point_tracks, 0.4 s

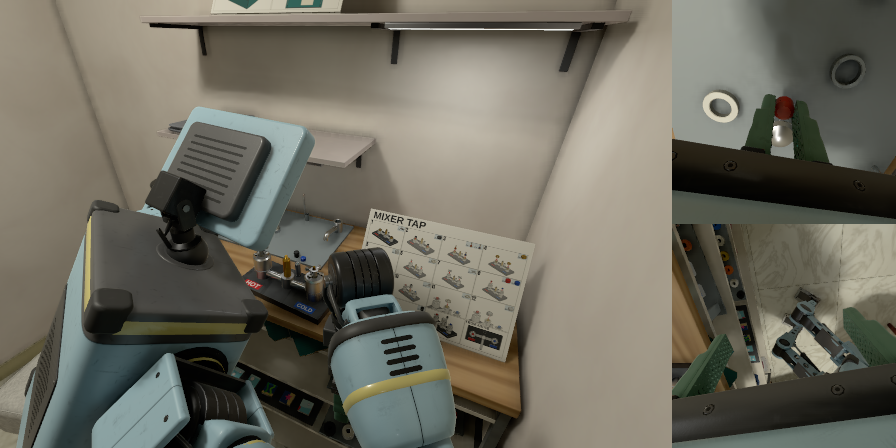R 27 247 508, -2 86 51, -30 48 -83, 110. L -289 -18 1278, -1 86 51, 49 -43 75, 18. Base. Camera 687, 1 -86 -51
0: (355.1, 324.2, 0.447)
1: (360.9, 344.4, 0.562)
2: (339.9, 416.3, 0.454)
10: (260.5, 191.6, 1.218)
11: (266.7, 216.7, 1.293)
12: (260.4, 220.7, 1.264)
base: (0.000, 0.000, 0.000)

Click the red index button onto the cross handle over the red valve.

0: (354.9, 324.4, 0.447)
1: (360.7, 344.6, 0.562)
2: (339.8, 416.6, 0.454)
10: (257.6, 196.3, 1.150)
11: (263.4, 223.1, 1.221)
12: (258.5, 226.3, 1.200)
